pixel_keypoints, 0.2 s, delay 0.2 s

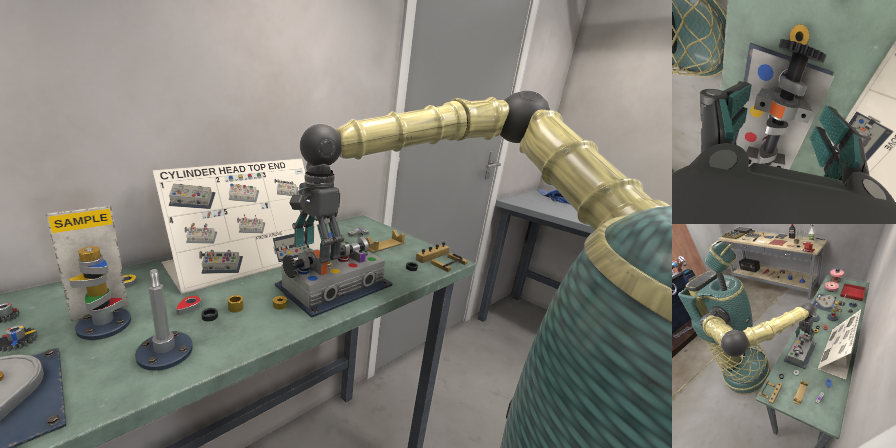R -44 55 818, -6 94 34, -62 -30 72, 87. Base. Camera 456, 5 -94 -35

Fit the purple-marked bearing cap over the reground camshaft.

R493431566509513571474495555 B500500500
